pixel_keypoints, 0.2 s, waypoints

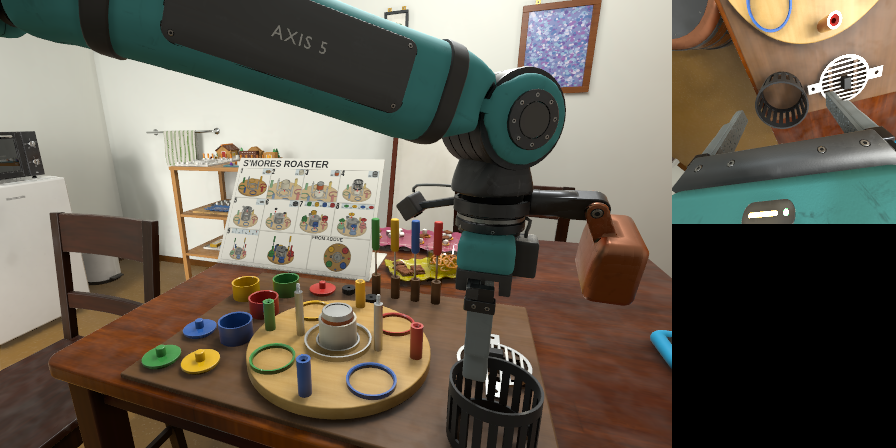R 155 119 403, 2 96 27, 40 -26 88, 110. Camera 359, -3 -96 -27

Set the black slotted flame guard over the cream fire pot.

R671535474660755470660649478
